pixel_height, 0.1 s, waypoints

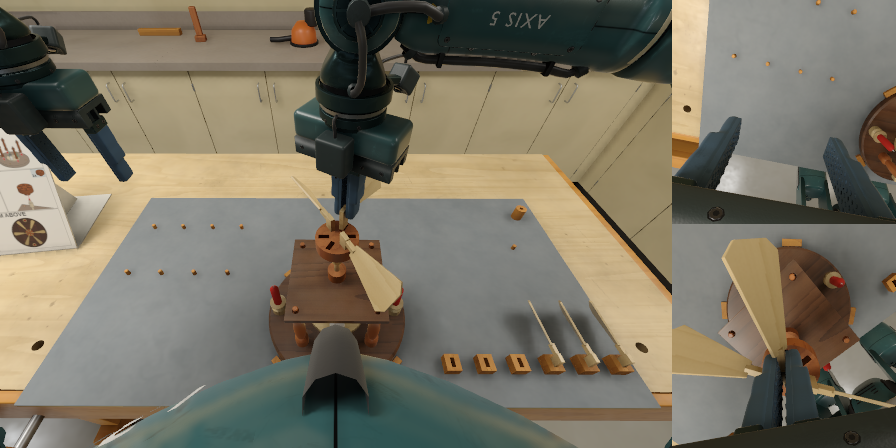R 14 250 265, -2 100 0, 87 1 -49, 5. L -329 233 316, 0 100 0, 100 0 -1, 70. Base. Head 0 47. Camera 523, 0 73 68, 100 0 0

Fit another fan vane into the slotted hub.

R346212259500501499495 L092169291 B500500500 E502499
